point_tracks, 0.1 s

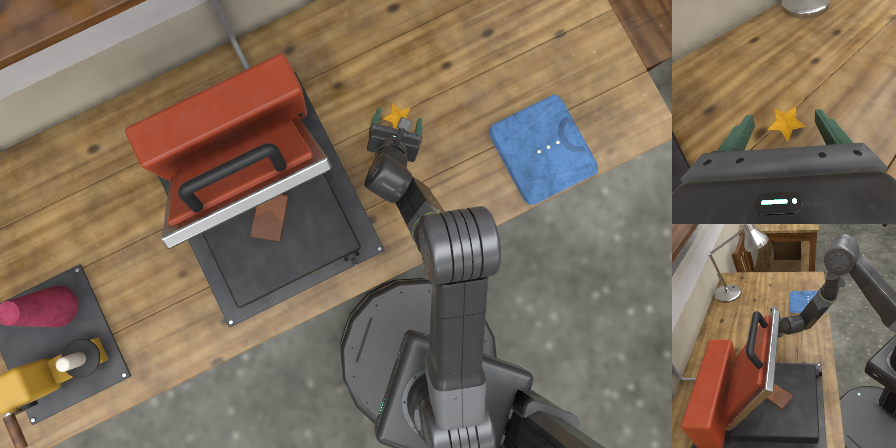R 148 -247 1238, 19 -69 70, 97 25 -3, 88. Camera 1281, -1 -8 -100
0: (391.6, 148.2, 1.154)
1: (375.5, 112.7, 1.240)
2: (419.8, 123.7, 1.237)

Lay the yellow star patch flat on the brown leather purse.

0: (391.8, 147.6, 1.158)
1: (375.7, 112.3, 1.243)
2: (420.0, 123.2, 1.240)
